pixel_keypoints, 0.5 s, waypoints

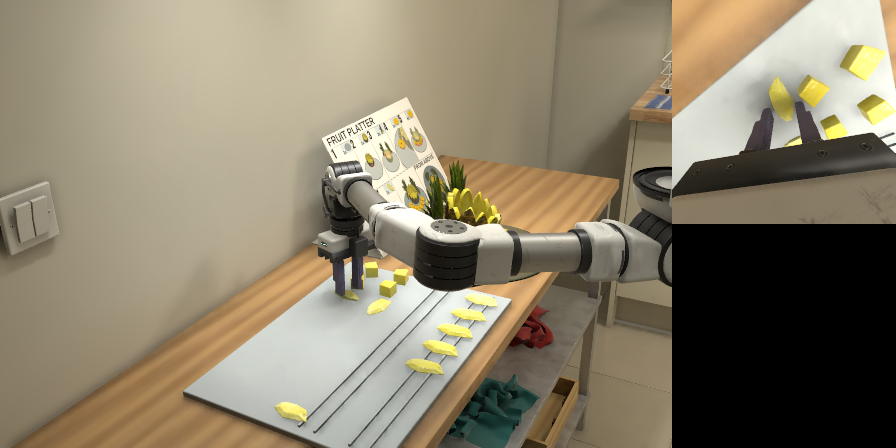R 25 122 1450, 3 92 38, 79 -26 56, 32. Base. Camera 718, -4 -92 -39

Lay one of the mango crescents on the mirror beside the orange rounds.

R510517504502605505521594503 B500500500
